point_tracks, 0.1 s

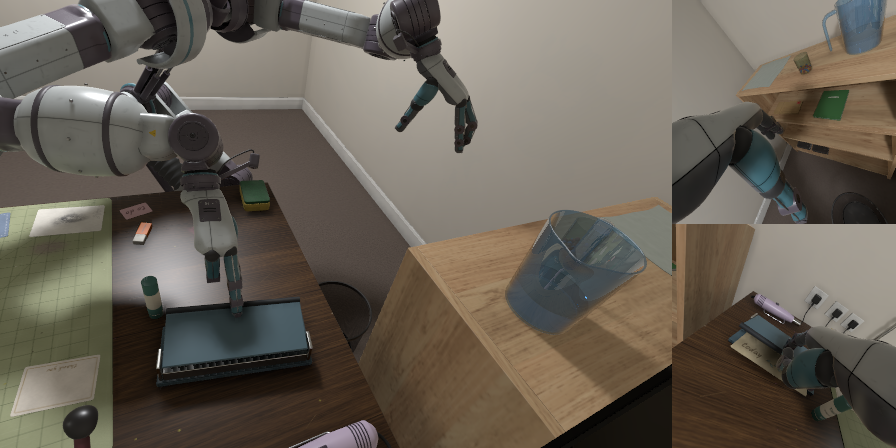R -214 102 677, -13 82 56, 32 57 -75, 0, tips 44 96 117, 40 140 148, 8 50 80. L 220 -207 839, -18 75 63, -92 -36 16, 119, tips 22 14 152, 30 -130 154, 6 -130 154. Camera 606, 18 -75 -63
0: (217.4, 225.5, 0.609)
1: (220.1, 274.0, 0.684)
2: (221.0, 281.3, 0.669)
3: (0.044, 0.096, 0.117)
4: (0.040, 0.140, 0.148)
5: (0.008, 0.050, 0.080)
10: (449.3, 82.1, 0.763)
11: (401.2, 124.5, 0.851)
12: (458.9, 143.4, 0.828)
13: (0.022, 0.014, 0.152)
14: (0.030, -0.130, 0.154)
15: (0.006, -0.130, 0.154)

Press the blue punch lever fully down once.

0: (217.7, 233.5, 0.623)
1: (220.0, 279.5, 0.699)
2: (220.9, 286.9, 0.684)
3: (0.045, 0.096, 0.117)
4: (0.040, 0.136, 0.149)
10: (449.6, 82.5, 0.763)
11: (401.5, 124.8, 0.850)
12: (459.2, 143.8, 0.828)
